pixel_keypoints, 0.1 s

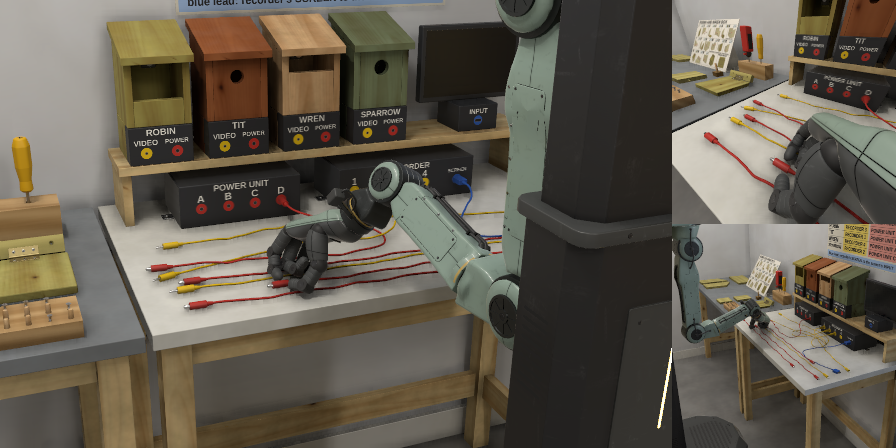R -88 106 1461, -42 91 2, -60 -29 74, 12, tips 22 34 128, 23 79 130, 8 52 90, -14 48 80. Base. Camera 630, 1 -93 -36

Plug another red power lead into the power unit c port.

R477499501452599503443591499t500505500i500495500m500500500r500500500 B500500500
